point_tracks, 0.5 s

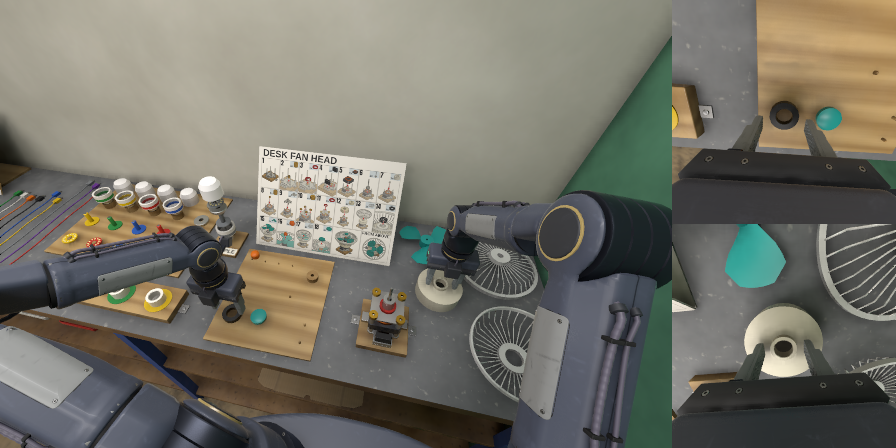R 278 152 773, 0 71 71, 98 15 -15, 56. L -267 203 726, 0 70 71, 98 15 -15, 60. Base. Camera 712, 0 -70 -71
0: (453.9, 251.6, 0.688)
1: (426.0, 278.1, 0.779)
2: (455.7, 283.3, 0.768)
10: (212.6, 277.2, 0.641)
11: (242.1, 308.1, 0.720)
12: (212.3, 302.1, 0.732)
base: (0.000, 0.000, 0.000)

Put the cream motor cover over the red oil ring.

0: (453.7, 252.3, 0.690)
1: (433.6, 279.9, 0.778)
2: (447.6, 282.4, 0.772)
10: (212.6, 277.3, 0.641)
11: (242.0, 308.2, 0.720)
12: (212.3, 302.1, 0.732)
